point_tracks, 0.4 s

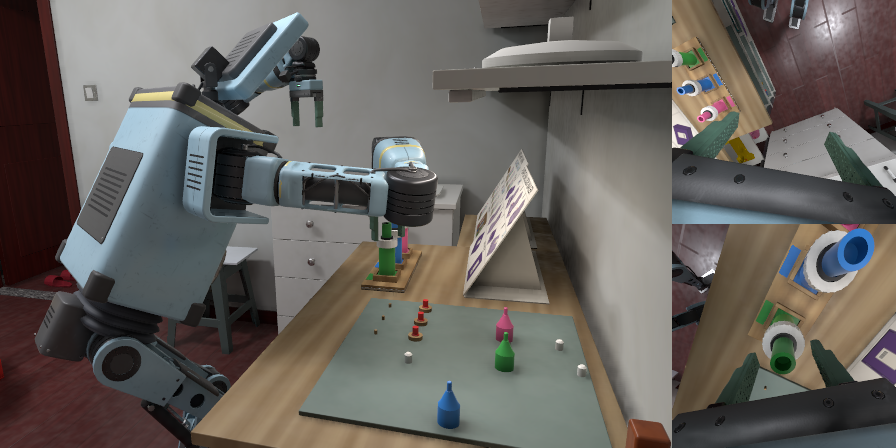R 132 25 1299, 3 97 24, 91 -13 41, 66. L -86 -302 1532, 3 97 24, -60 -17 78, 110. Base. Camera 476, -3 -97 -24
0: (387.1, 185.9, 1.270)
1: (372.3, 235.2, 1.282)
2: (401.9, 230.6, 1.317)
10: (304.5, 79.9, 1.504)
11: (294.4, 121.2, 1.583)
12: (318.9, 122.1, 1.482)
base: (0.000, 0.000, 0.000)

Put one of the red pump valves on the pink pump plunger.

0: (401.7, 196.7, 1.195)
1: (388.1, 249.8, 1.199)
2: (414.4, 242.8, 1.249)
10: (304.5, 79.8, 1.503)
11: (294.4, 121.2, 1.583)
12: (318.9, 122.1, 1.481)
base: (0.000, 0.000, -0.001)
